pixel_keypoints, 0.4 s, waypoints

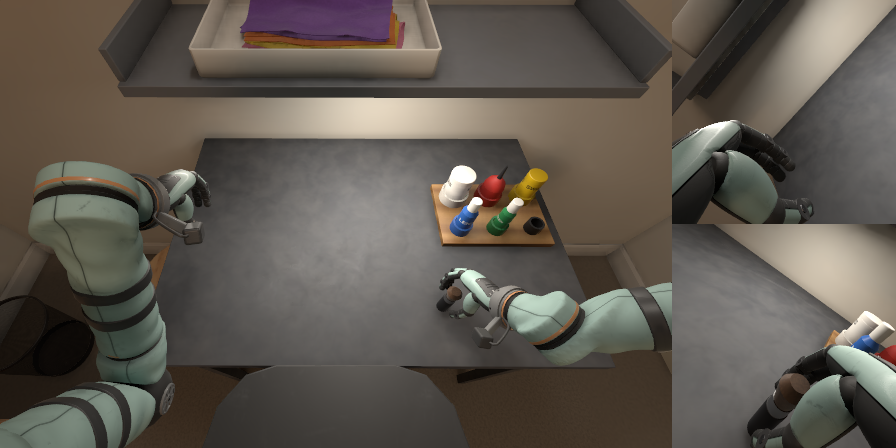R 217 143 587, -27 53 81, -10 -85 52, 40, tips 13 13 104, 18 65 105, 3 65 105. L -214 -17 487, 0 47 88, -1 88 -47, 29, tips 13 -19 104, 18 -60 105, 3 -60 105. Base. Head 0 52. Camera 625, 0 -53 -85

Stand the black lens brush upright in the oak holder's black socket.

R653573500616630505608591496t500505500i500495500m500495500 L327410500361504498368461502t500500500i500500500m500500500 B500500500
